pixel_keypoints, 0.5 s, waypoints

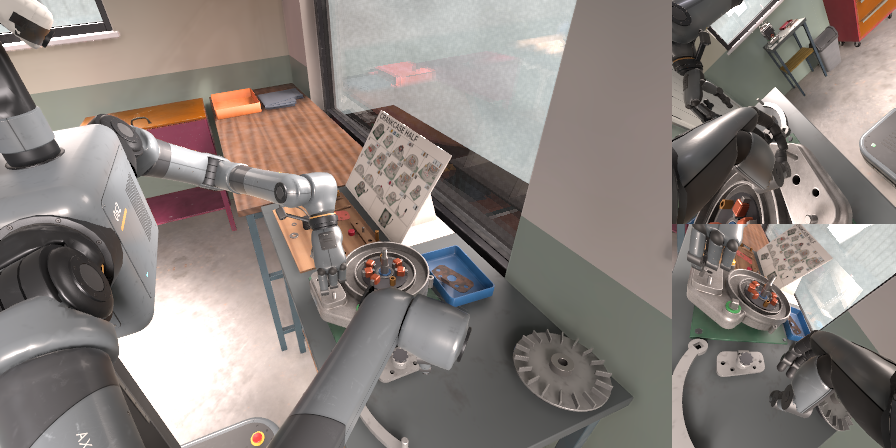R 162 230 640, 9 82 57, 36 -56 75, 30, tips 17 24 123, 26 70 125, 6 70 124, -13 41 66. L -20 142 829, 7 81 58, -23 -55 80, 0, tips 18 -44 106, 25 -59 108, 6 -45 64, -14 -43 57. Base. Camera 702, -8 -81 -58

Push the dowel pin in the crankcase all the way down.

R595623501587714498593675504t500500500i500500500m500500500r500500500 L485528498489586498491595498t500501502i500504501m500501511r500503509 B500500500
